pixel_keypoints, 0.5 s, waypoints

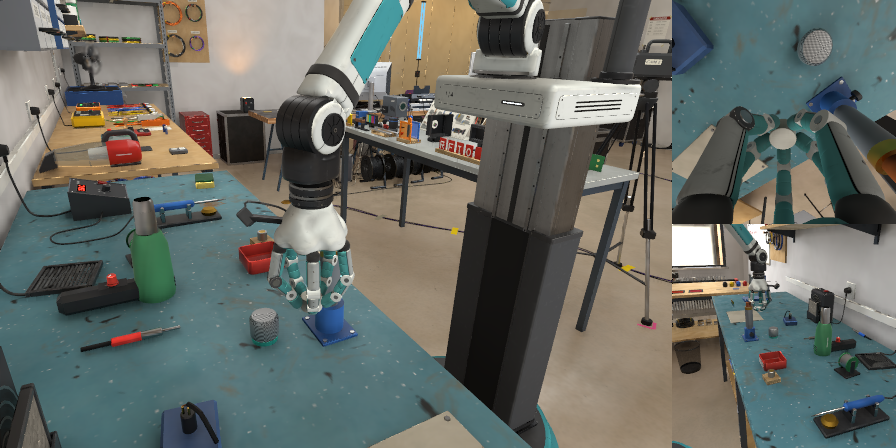R -36 108 633, -2 92 38, 92 -14 38, 27, tips 0 -22 146, 19 -7 146, 12 16 146, -13 17 146, -21 -7 146. Camera 468, 2 -93 -37

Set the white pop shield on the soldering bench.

R473595550463698550482690540t500507497i489504494m494492495r506493495l512504494
